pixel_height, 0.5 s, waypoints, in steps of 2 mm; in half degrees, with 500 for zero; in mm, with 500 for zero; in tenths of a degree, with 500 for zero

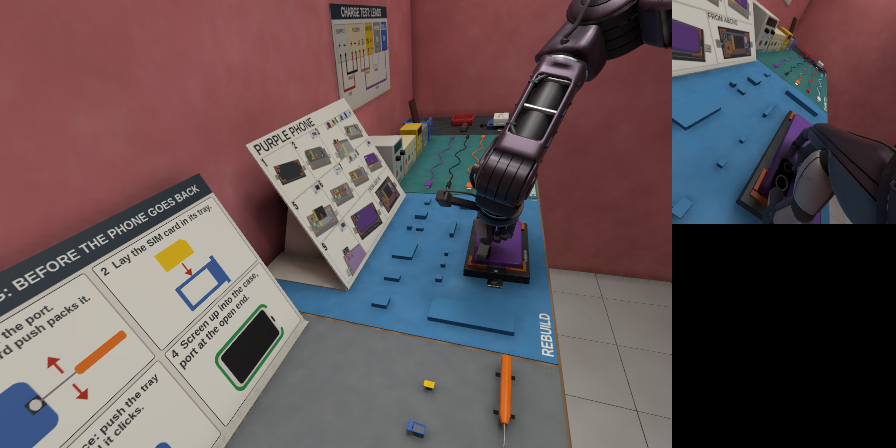R 218 367 560, -10 99 3, 42 2 91, 27, tips 13 12 90, 13 66 92, 5 36 62, -8 34 56, -18 33 50. Base. Camera 1201, -5 45 89, 99 12 0

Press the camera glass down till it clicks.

R480248419499464496499t500500500i500500500m500500500r500500500l500500500
